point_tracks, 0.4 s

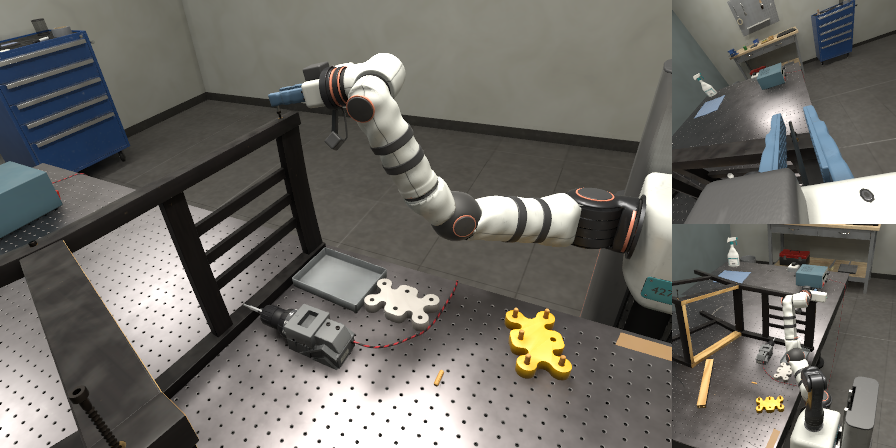R -106 -229 810, -85 -1 53, 46 -51 72, 25. Camera 627, -10 -82 -56
0: (332.6, 87.6, 0.746)
1: (269.9, 101.2, 0.793)
2: (283.8, 93.7, 0.826)

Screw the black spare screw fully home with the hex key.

0: (332.9, 92.9, 0.751)
1: (269.5, 102.6, 0.795)
2: (283.3, 95.1, 0.828)
